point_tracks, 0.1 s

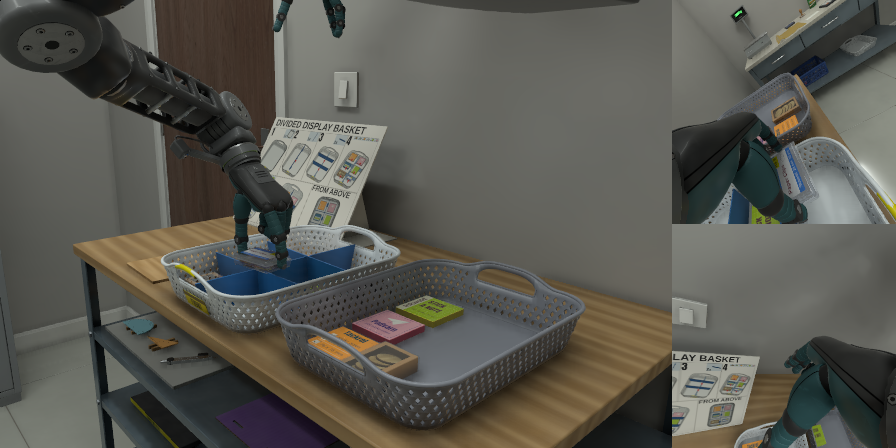R -57 -386 1123, -8 95 30, 99 3 15, 96, tips 15 -12 123, 21 106 124, 4 106 125, -13 107 122. L -113 46 869, 0 97 24, -75 -16 65, 50, tips 16 -3 125, 15 -90 126, 6 -44 63, -10 -43 56. Base. Camera 367, 0 -97 -25
0: (310.0, -39.0, 1.087)
1: (276.7, 24.9, 1.114)
2: (335.3, 29.7, 1.132)
3: (0.015, -0.012, 0.123)
4: (0.021, 0.106, 0.124)
5: (0.004, 0.106, 0.125)
6: (-0.013, 0.107, 0.122)
10: (258.6, 175.3, 0.840)
11: (246.4, 248.9, 0.892)
12: (276.8, 257.7, 0.846)
13: (0.016, -0.003, 0.125)
14: (0.015, -0.090, 0.126)
15: (0.006, -0.044, 0.063)
16: (-0.010, -0.043, 0.056)
base: (0.000, 0.000, 0.000)

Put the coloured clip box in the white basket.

0: (310.2, -38.9, 1.087)
1: (276.9, 24.9, 1.114)
2: (335.4, 29.8, 1.132)
10: (249.4, 183.8, 0.850)
11: (241.8, 256.5, 0.899)
12: (261.8, 264.7, 0.860)
13: (0.016, -0.016, 0.125)
14: (0.016, -0.077, 0.126)
15: (0.006, -0.045, 0.063)
